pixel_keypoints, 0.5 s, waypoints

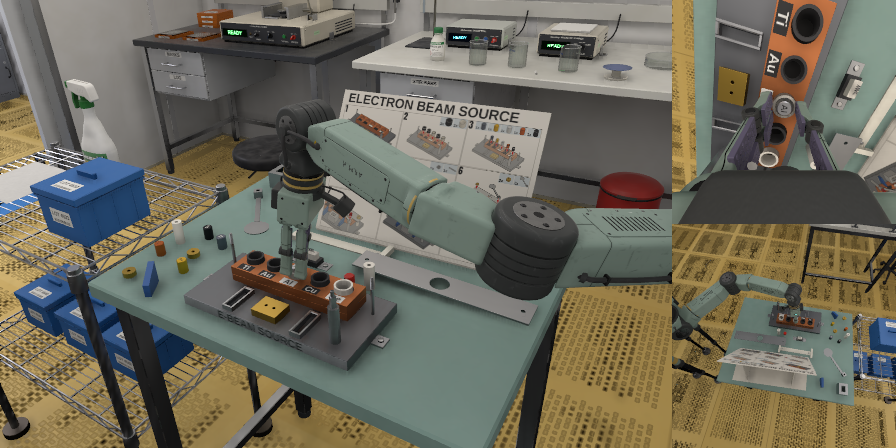R -65 63 956, -8 85 52, 30 -48 82, 29. Base. Camera 595, -5 -87 -49

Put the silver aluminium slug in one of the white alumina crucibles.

R464444485459551484465527486 B500500500
